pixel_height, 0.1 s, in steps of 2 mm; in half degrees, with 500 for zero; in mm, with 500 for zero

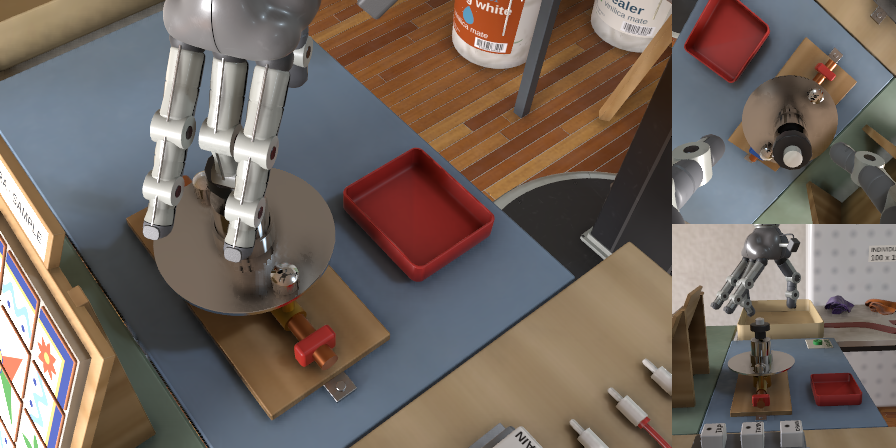R -58 443 430, 1 100 0, -31 0 -95, 97, tips 0 -67 176, 30 125 157, 0 53 178, -30 125 157. Camera 1515, 0 80 59, 100 0 0

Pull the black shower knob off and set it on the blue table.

R232124534500510501481t500509500i500500500m500488500r500500500
